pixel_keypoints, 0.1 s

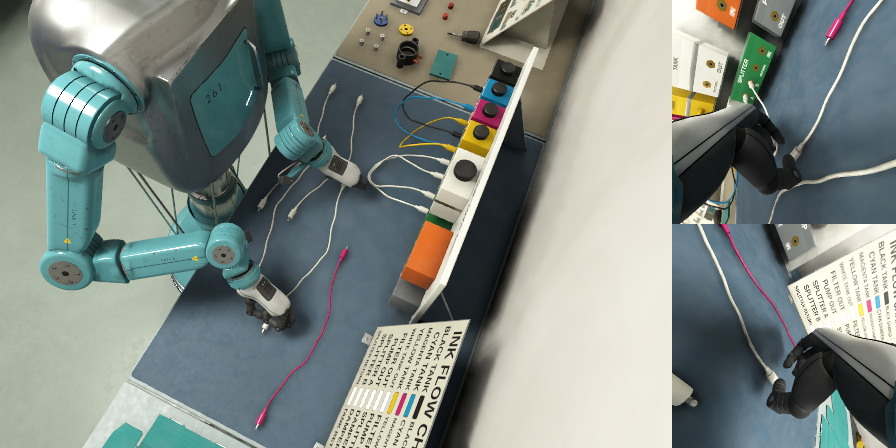R -146 210 1077, -21 70 68, 91 40 -14, 11, tips 17 28 106, 18 66 108, 6 43 74. L 25 -105 1238, 10 9 99, -92 -38 12, 11, tips 18 -29 106, 17 -65 108, 6 -43 74. Base. Camera 1088, 6 -43 -90

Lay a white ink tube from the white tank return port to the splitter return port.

R439598516424644516439655515t500500500i500500500m500501501 L504427515504438513513443514t500501500i500500499m500499500 B500500500
